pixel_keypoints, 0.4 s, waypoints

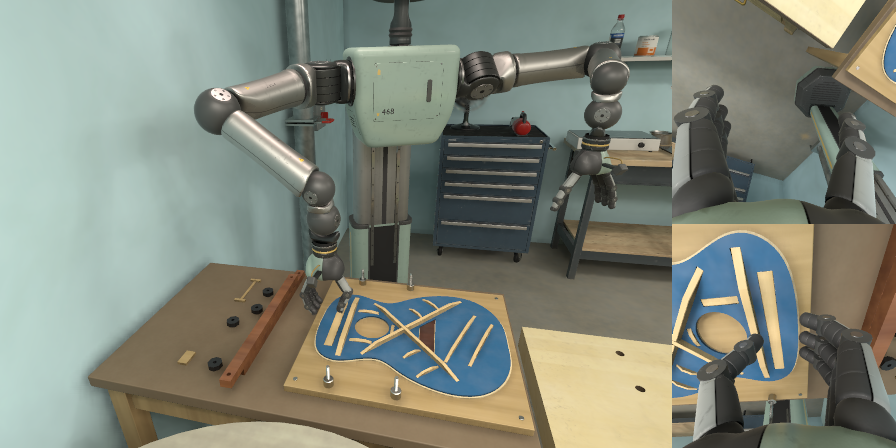R -23 201 977, 2 91 40, -97 -8 24, 41, tips 0 -34 145, 23 26 147, 0 25 147, -23 26 147. L 655 -57 1050, 3 91 41, -98 10 -14, 126, tips 0 76 145, 23 -74 147, 0 -74 147, -23 -74 147. Base. Camera 670, -3 -91 -41

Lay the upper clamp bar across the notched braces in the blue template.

R430562528445625528425621525t500507500i500499500m500500499r500500500 L753402500718471500766463500 B500500500
